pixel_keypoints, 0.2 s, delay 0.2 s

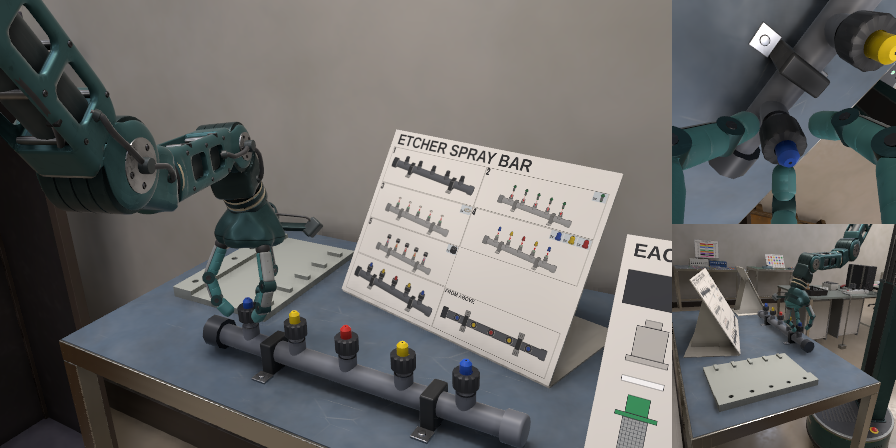R -128 120 984, -4 99 15, -43 12 -89, 41, tips 0 -29 152, 25 14 153, -25 14 152. Base. Camera 556, -6 -93 -37

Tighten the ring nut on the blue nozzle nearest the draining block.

R420503491425619487397625511t500508500i493496499m506497500 B500500500
